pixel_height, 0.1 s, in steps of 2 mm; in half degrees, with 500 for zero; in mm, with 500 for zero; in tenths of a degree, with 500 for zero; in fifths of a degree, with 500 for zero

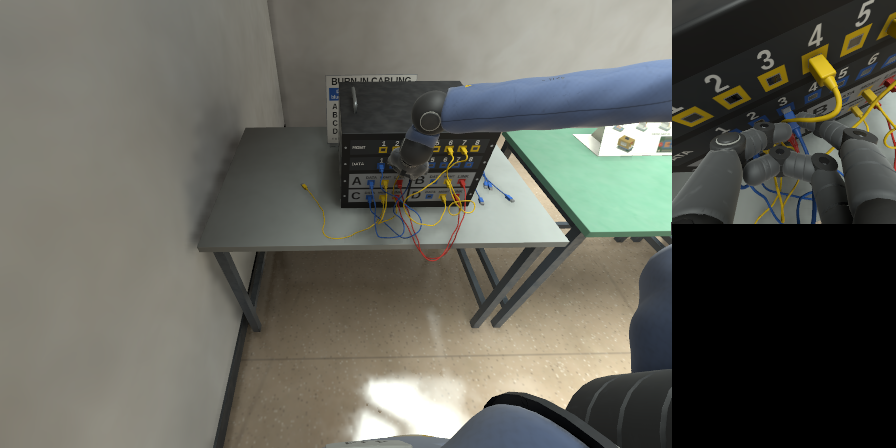R 223 566 786, 12 71 69, 88 24 -40, 0, tips 0 -2 170, 15 24 176, -15 -24 120. Base. Head -14 46. Camera 1572, 0 72 69, 100 0 0

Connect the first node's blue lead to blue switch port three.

R403168503500500503500t500517489i500476491m500499499 B500500500 E500500
